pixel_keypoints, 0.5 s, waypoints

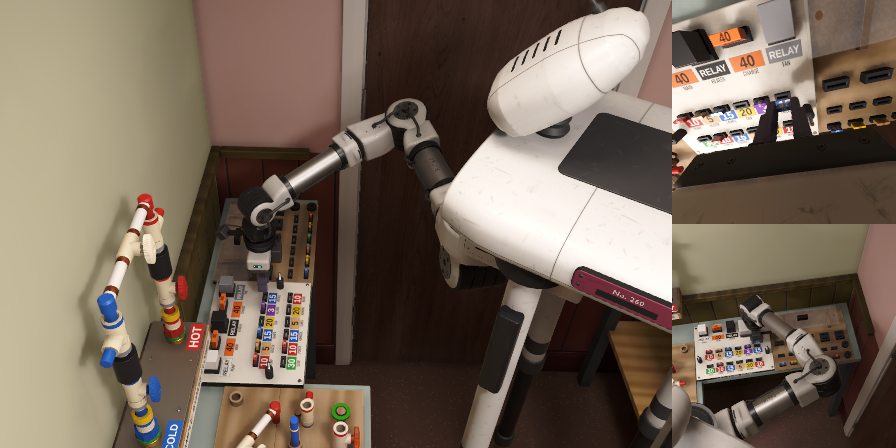R -164 133 1509, -1 75 66, 2 -66 75, 19. Base. Camera 1156, 1 -75 -66

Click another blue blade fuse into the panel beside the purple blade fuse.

R424535504426597508428587499 B500500500
